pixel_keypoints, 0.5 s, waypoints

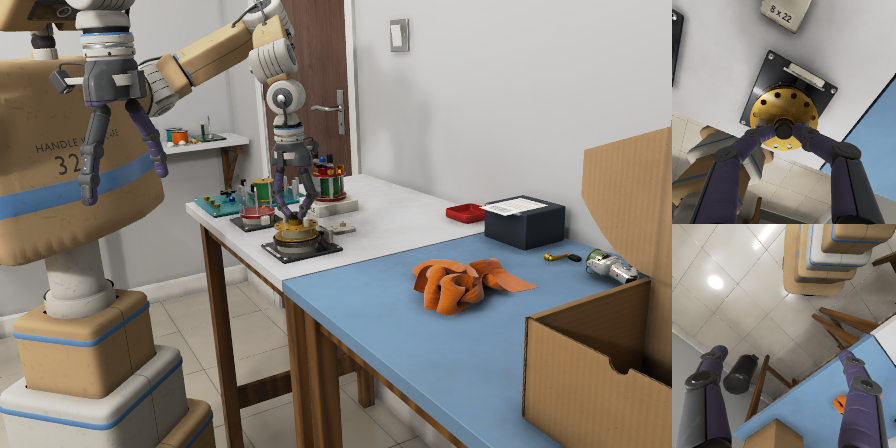R -263 -57 767, 5 96 29, 30 -29 91, 126, tips 0 -74 146, 0 74 147. L -85 -24 1250, 5 96 29, 84 12 -53, 15, tips 0 16 145, 0 -15 146. Base. Camera 1236, -5 -96 -29

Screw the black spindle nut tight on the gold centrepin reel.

R279288499255453499326415499 L454396500461482501456480499t500465478i500549462 B500500500
